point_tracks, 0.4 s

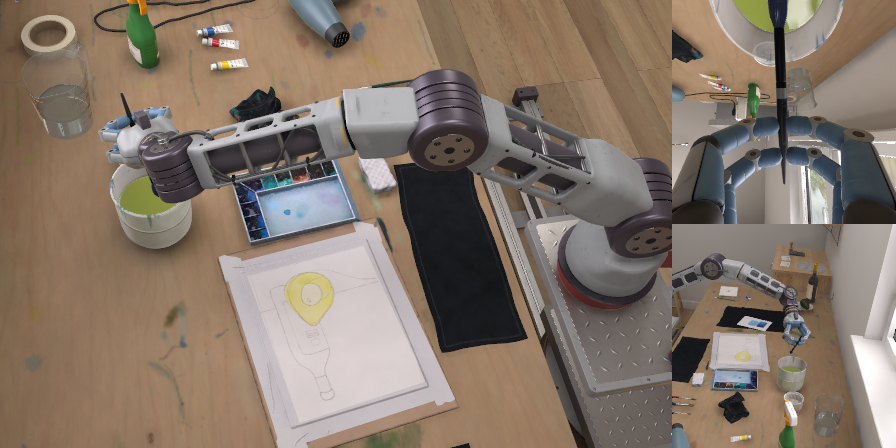R -336 -158 1406, -44 -32 84, -87 38 -32, 6, tips 18 -12 130, 18 10 130, -18 9 130, -18 -10 129. Camera 1355, 6 -55 -83
0: (150.6, 144.9, 1.305)
1: (138.9, 124.7, 1.410)
2: (124.2, 130.0, 1.402)
3: (0.018, -0.012, 0.130)
4: (0.018, 0.010, 0.130)
5: (-0.018, 0.009, 0.130)
6: (-0.018, -0.010, 0.129)

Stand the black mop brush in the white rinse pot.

0: (153.5, 154.2, 1.326)
1: (139.5, 132.9, 1.428)
2: (128.2, 137.0, 1.422)
3: (0.018, -0.009, 0.129)
4: (0.018, 0.004, 0.127)
5: (-0.018, 0.004, 0.127)
6: (-0.018, -0.006, 0.127)
